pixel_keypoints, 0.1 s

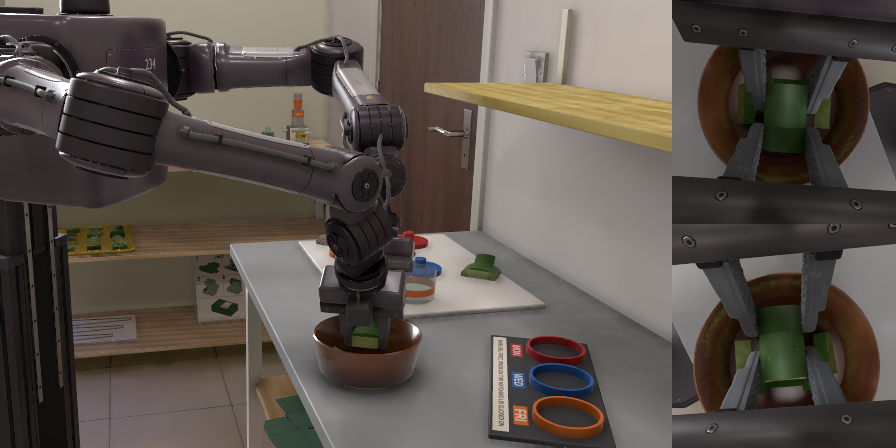R 43 160 1107, 7 73 68, 98 6 -17, 38. L 49 139 1141, -9 99 -10, -98 -7 17, 37. Base. Camera 490, 2 -97 -25

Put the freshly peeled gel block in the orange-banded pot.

R524581500510664500547669500 L539517500515636499551640501 B500500500
